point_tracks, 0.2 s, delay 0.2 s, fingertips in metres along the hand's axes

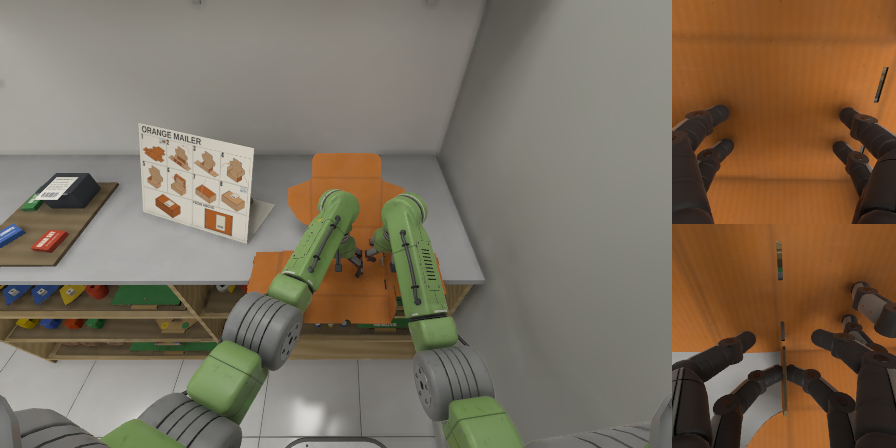R 141 84 822, 0 42 91, -100 -1 0, 50, tips 18 -33 146, 18 33 146, -18 7 144, -18 -7 144. L 5 130 837, 0 66 75, -100 -2 1, 101, tips 18 58 147, 18 -58 146, -18 -58 146, -18 58 146. Base. Head 0 48. Camera 1576, 0 -67 -74
0: (391.7, 236.5, 0.713)
1: (396.2, 252.3, 0.822)
2: (371.7, 252.0, 0.822)
3 thumb: (0.018, -0.033, 0.146)
4 index: (0.018, 0.033, 0.146)
5 middle: (-0.018, 0.007, 0.144)
6 ring: (-0.018, -0.007, 0.144)
10: (337.0, 242.3, 0.747)
11: (316.1, 267.0, 0.837)
12: (357.3, 267.8, 0.836)
13 thumb: (0.018, 0.058, 0.147)
14 index: (0.018, -0.058, 0.146)
15 middle: (-0.018, -0.058, 0.146)
16 ring: (-0.018, 0.058, 0.146)
base: (0.000, 0.000, 0.000)
head: (-0.002, 0.839)

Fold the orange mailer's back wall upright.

0: (390.9, 242.4, 0.724)
1: (395.9, 262.5, 0.825)
2: (371.8, 262.3, 0.825)
5 middle: (-0.018, -0.010, 0.135)
6 ring: (-0.018, 0.010, 0.135)
10: (338.0, 246.9, 0.757)
11: (315.5, 270.7, 0.845)
12: (355.9, 272.0, 0.848)
14 index: (0.018, -0.057, 0.147)
15 middle: (-0.018, -0.056, 0.147)
16 ring: (-0.018, 0.056, 0.147)
